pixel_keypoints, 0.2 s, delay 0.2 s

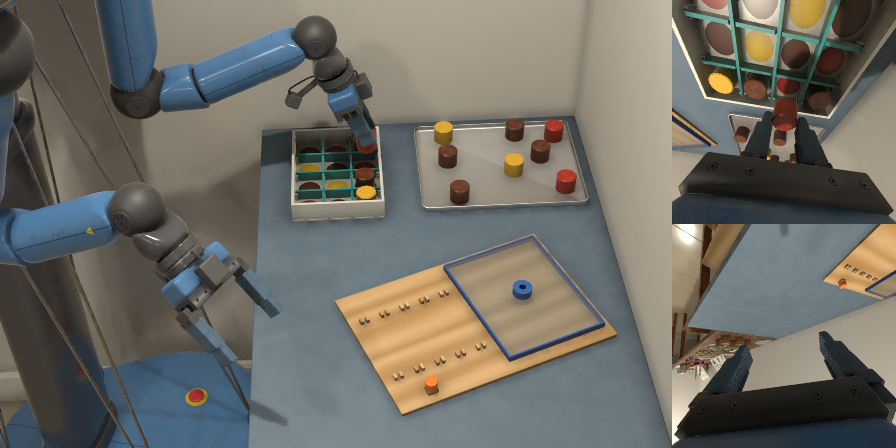R -118 146 1523, 66 74 11, 55 -58 60, 94. L 56 -169 2049, 41 67 62, -1 -68 73, 33. Base. Camera 1358, -4 -74 -68

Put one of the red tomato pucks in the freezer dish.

R354562500 L501295504527355503528379505 B500500500
